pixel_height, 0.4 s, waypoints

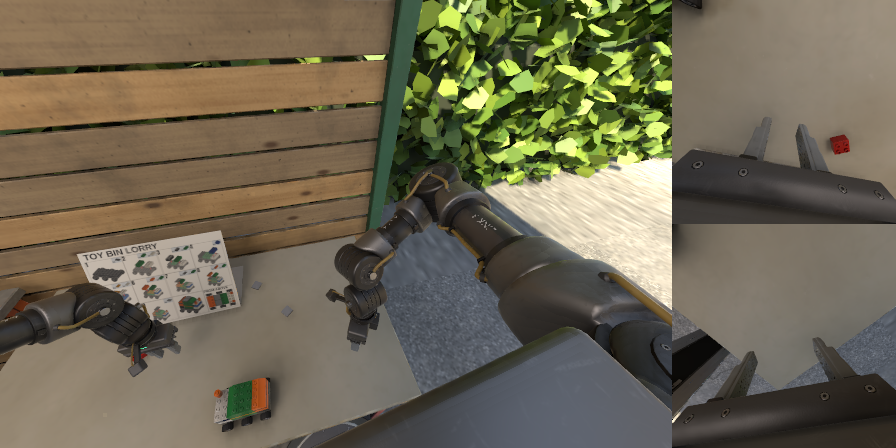R 64 664 247, 0 100 0, 27 0 96, 78. L -493 728 213, 0 100 0, -97 0 -26, 35. Base. Camera 815, 0 70 72, 100 0 0

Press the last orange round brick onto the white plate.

R357330151 L154337050500498500503 B500500500
